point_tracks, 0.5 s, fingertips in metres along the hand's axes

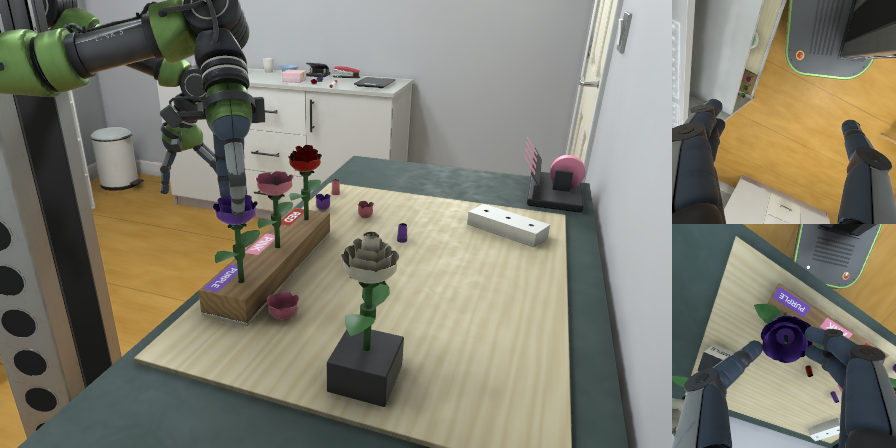R -139 -39 741, 0 91 42, -27 -40 88, 47, tips 0 -33 146, 12 31 147, -12 31 147. L -327 -94 1248, 15 90 42, -99 13 7, 126, tips 0 75 145, 12 -74 147, -12 -74 147. Base. Camera 1308, 0 -91 -42
0: (227.6, 108.1, 0.692)
1: (237.0, 203.6, 0.712)
2: (232.1, 186.4, 0.771)
3 thumb: (0.000, -0.033, 0.146)
4 index: (0.012, 0.031, 0.147)
5 middle: (-0.012, 0.031, 0.147)
10: (180.6, 132.8, 1.198)
11: (164.1, 186.8, 1.253)
12: (225.0, 178.4, 1.243)
13 thumb: (0.000, 0.075, 0.145)
14 index: (0.012, -0.074, 0.147)
15 middle: (-0.012, -0.074, 0.147)
base: (0.000, 0.000, 0.000)

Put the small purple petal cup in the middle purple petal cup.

0: (237.6, 66.1, 0.704)
1: (247.8, 160.1, 0.729)
2: (240.2, 147.8, 0.780)
3 thumb: (0.000, -0.030, 0.146)
4 index: (0.012, 0.028, 0.147)
5 middle: (-0.012, 0.028, 0.147)
10: (180.7, 132.8, 1.198)
11: (164.2, 186.8, 1.253)
12: (225.0, 178.4, 1.243)
